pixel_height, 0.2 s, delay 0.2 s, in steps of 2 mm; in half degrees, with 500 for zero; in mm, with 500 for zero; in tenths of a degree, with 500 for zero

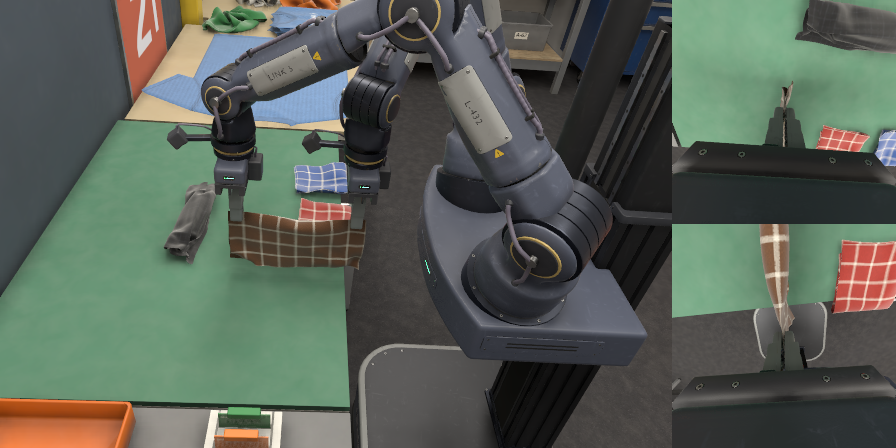R 78 561 737, 0 100 -1, 0 1 100, 2. L -131 560 738, 0 100 0, 0 0 100, 3. Base. Camera 1443, 5 61 79, 100 -7 0

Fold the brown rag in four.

R354203441501500501498 L240196440500500500499
